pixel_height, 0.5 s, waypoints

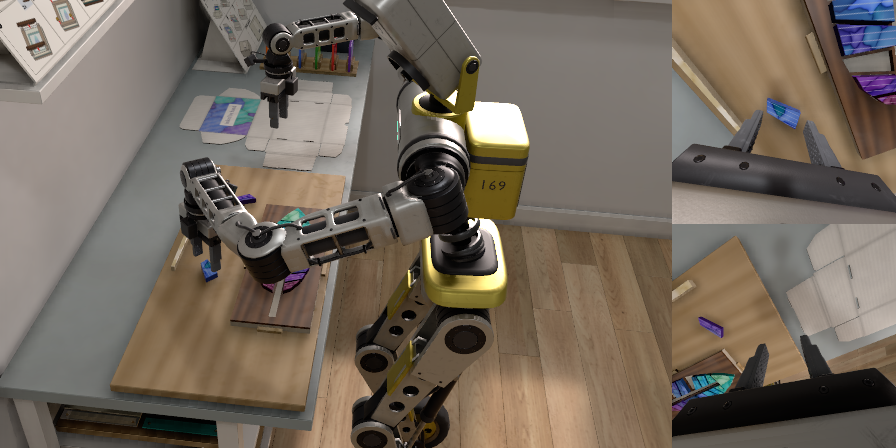R -111 927 1668, 0 100 0, 34 0 94, 45. L -240 1031 1241, 0 100 -1, 66 -1 -75, 58. Base. Camera 1097, 2 60 80, 100 -3 0

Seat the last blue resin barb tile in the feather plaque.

R278117169 L205266039500498500500 B500500500
